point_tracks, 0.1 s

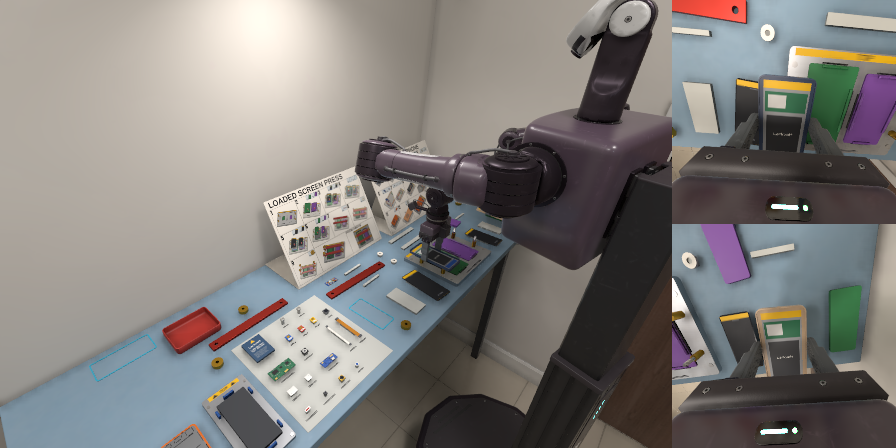R 628 -59 1421, 1 86 51, 75 -34 56, 64. L 315 92 1175, 1 86 51, 71 -37 61, 72. Base. Camera 774, -1 -86 -51
0: (499.1, 180.4, 1.360)
1: (487.0, 211.5, 1.397)
2: (497.5, 204.8, 1.445)
10: (435.4, 219.3, 1.114)
11: (437.8, 245.2, 1.203)
12: (422.7, 256.7, 1.147)
base: (0.000, 0.000, 0.000)

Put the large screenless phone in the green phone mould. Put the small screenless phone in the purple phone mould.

0: (499.0, 180.4, 1.360)
1: (487.5, 211.2, 1.400)
2: (496.9, 205.2, 1.442)
10: (441.0, 214.1, 1.147)
11: (442.3, 240.0, 1.234)
12: (429.1, 250.0, 1.184)
